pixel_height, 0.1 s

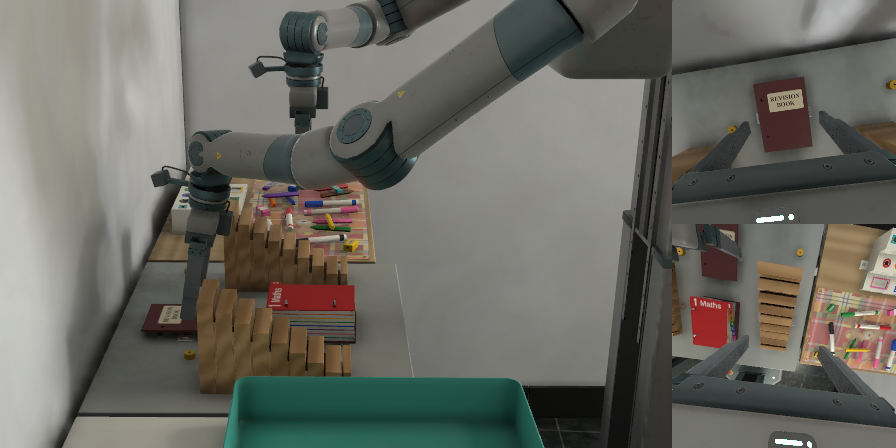R -55 547 1783, 0 100 0, 0 0 100, 128. L -238 703 1566, -17 99 0, 0 0 100, 128. Base. Camera 760, 0 34 94, 100 -1 0

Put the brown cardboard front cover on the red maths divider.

R303171213 L191302043 B500500500
